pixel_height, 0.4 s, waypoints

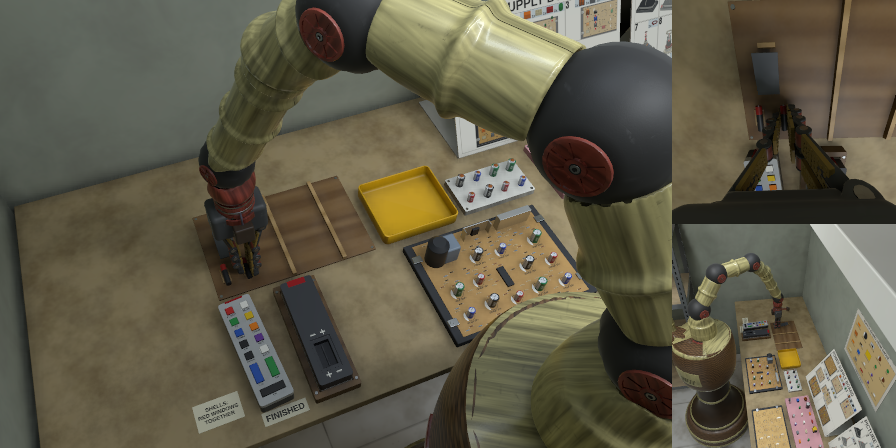R -149 931 601, -1 100 0, 92 0 39, 9. Base. Camera 957, 1 80 60, 100 -2 0

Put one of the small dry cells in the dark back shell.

R244260033500500500499 B500500500
